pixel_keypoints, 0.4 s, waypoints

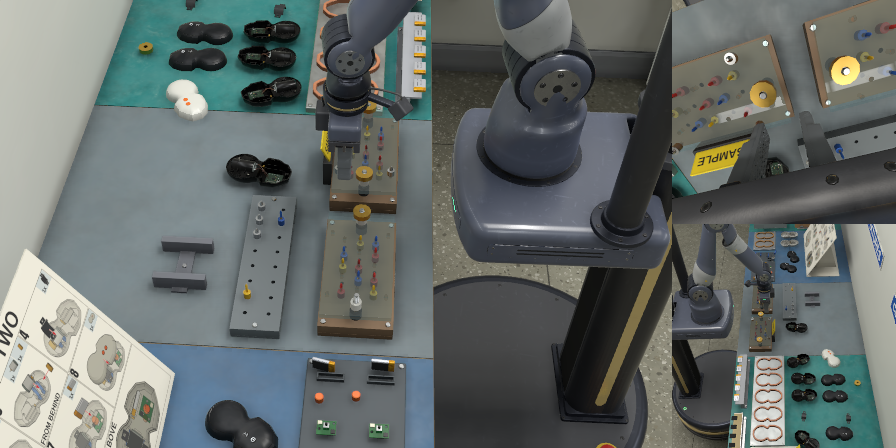R 14 -96 1437, -1 67 74, -6 74 -67, 34. Base. Camera 1902, 0 -67 -74

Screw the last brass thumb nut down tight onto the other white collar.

R509319500 B494394498
